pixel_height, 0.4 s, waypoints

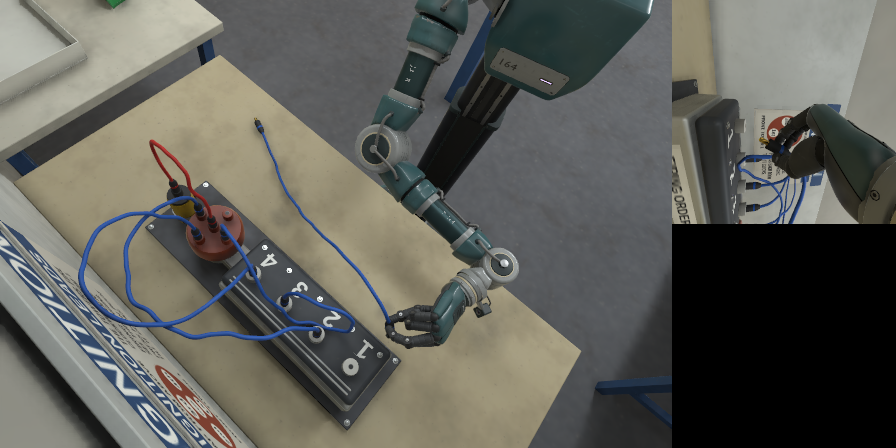R 193 732 135, -92 40 -1, -16 -39 -91, 11, tips 16 33 124, 22 58 126, 5 58 124, -10 43 56, -22 42 51. Base. Camera 930, 11 90 42, 99 -12 0

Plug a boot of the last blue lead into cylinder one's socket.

R374355209529476528489t504527489i498484494m500491496r500500500l501500500 B500499500
